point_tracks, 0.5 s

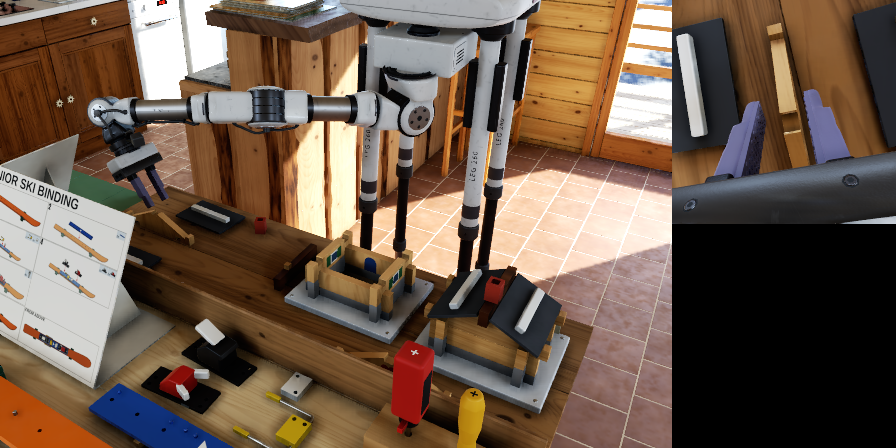R -420 -59 1399, 45 88 19, -55 43 -71, 32. Base. Camera 750, 0 -86 -52
0: (128.8, 151.6, 1.377)
1: (163.5, 193.3, 1.418)
2: (146.3, 202.3, 1.380)
base: (0.000, 0.000, 0.000)

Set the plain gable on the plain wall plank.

0: (128.8, 154.1, 1.381)
1: (163.1, 195.9, 1.422)
2: (146.0, 204.8, 1.384)
